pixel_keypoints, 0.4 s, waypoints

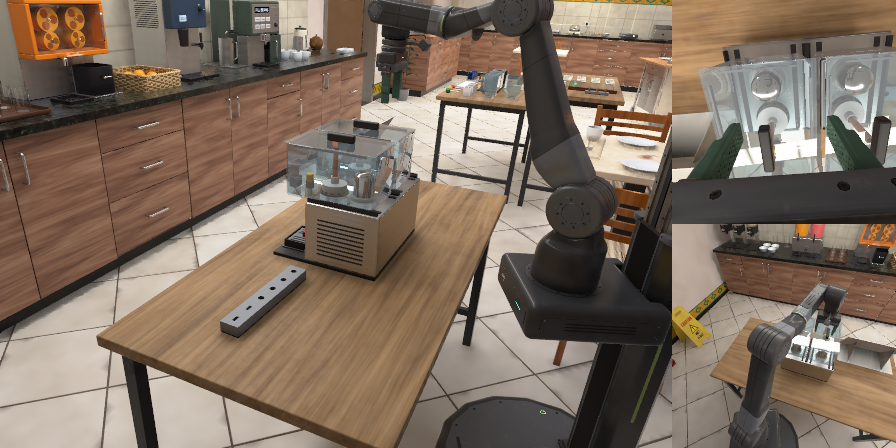R 153 -358 1411, -4 91 42, -42 36 -83, 80. Base. Camera 714, 4 -91 -42

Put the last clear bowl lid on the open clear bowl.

R558241498560304498548312498 B500500500
